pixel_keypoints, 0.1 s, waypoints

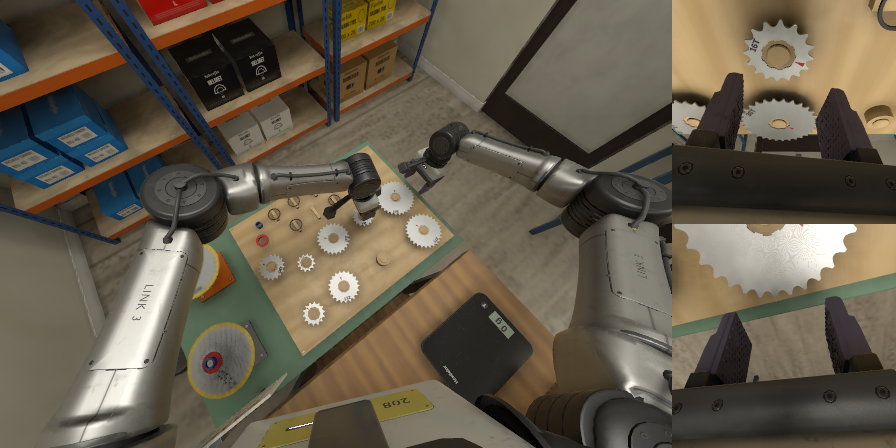R 265 -139 728, -15 44 89, -52 -80 31, 62. L 79 -54 658, 14 30 94, -38 -86 34, 62. Base. Camera 686, 0 -36 -93

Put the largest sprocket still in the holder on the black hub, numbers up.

R600396500 L537443552530453543544485547 B500500500
